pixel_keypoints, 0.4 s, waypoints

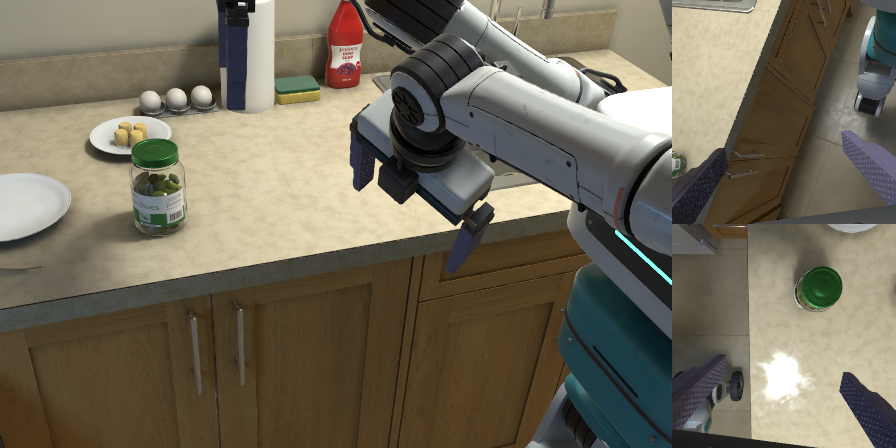R -146 -203 1073, -8 82 57, -20 -57 80, 128. L 80 -6 839, 0 40 92, 71 65 -28, 128. Camera 722, 5 -82 -57

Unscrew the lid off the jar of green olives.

R362182527359338526363271525 L538494596573544626466457561
